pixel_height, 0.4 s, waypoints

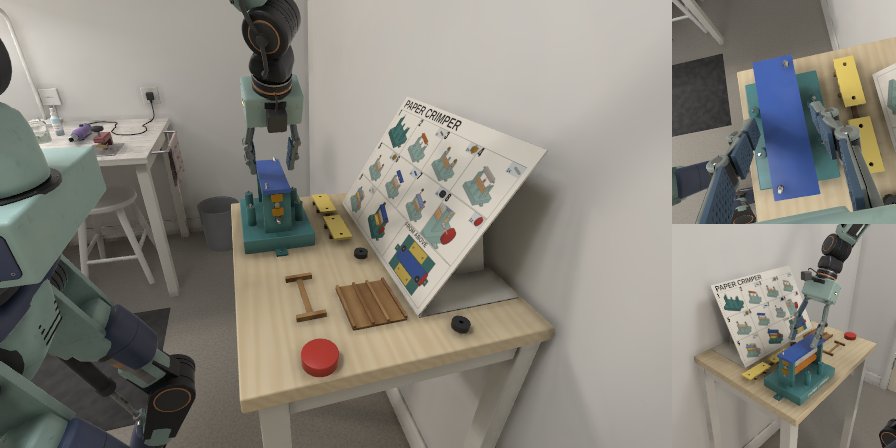R -126 241 687, -14 87 48, 95 -3 32, 64. Base. Camera 399, 1 49 87, 100 -2 0

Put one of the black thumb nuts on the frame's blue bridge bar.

R308163171484431465479 B500500500
